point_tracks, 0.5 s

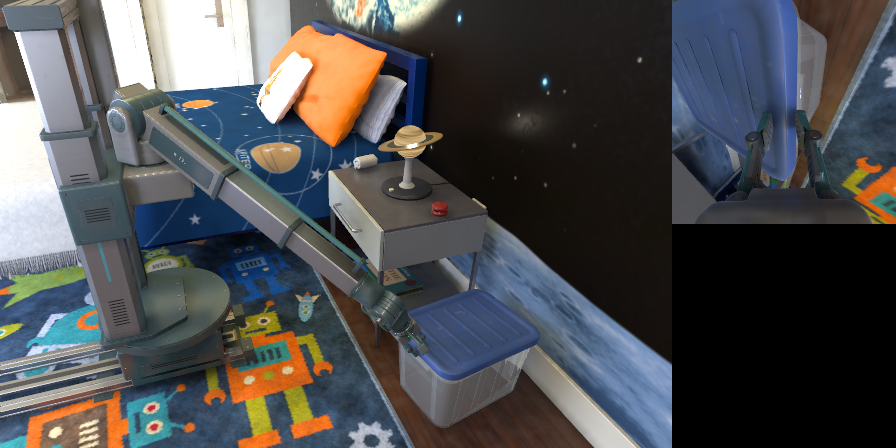R 243 363 1401, 46 61 64, -74 66 -11, 29. Base. Camera 1275, 0 -87 -49
0: (402.3, 326.5, 1.324)
1: (423.2, 340.1, 1.404)
2: (411.3, 351.5, 1.399)
base: (0.000, 0.000, 0.000)

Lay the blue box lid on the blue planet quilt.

0: (412.1, 302.4, 1.300)
1: (424.8, 325.3, 1.376)
2: (419.5, 329.5, 1.372)
